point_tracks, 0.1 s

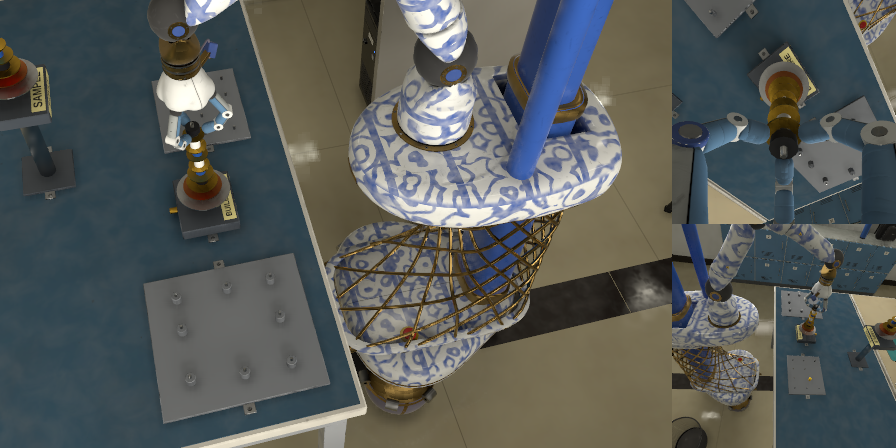R -245 -157 1335, -4 58 81, 63 65 -43, 30, tips 0 -23 132, 20 11 132, -20 12 133. Base. Camera 2028, 3 -58 -82
0: (183.6, 80.5, 1.238)
1: (184.2, 122.8, 1.346)
2: (200.2, 140.3, 1.324)
3: (0.000, -0.023, 0.132)
4: (0.020, 0.011, 0.132)
5: (-0.020, 0.012, 0.133)
base: (0.000, 0.000, 0.000)

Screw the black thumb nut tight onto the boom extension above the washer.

0: (183.2, 80.4, 1.238)
1: (179.4, 126.7, 1.341)
2: (204.9, 136.0, 1.331)
5: (-0.020, 0.012, 0.132)
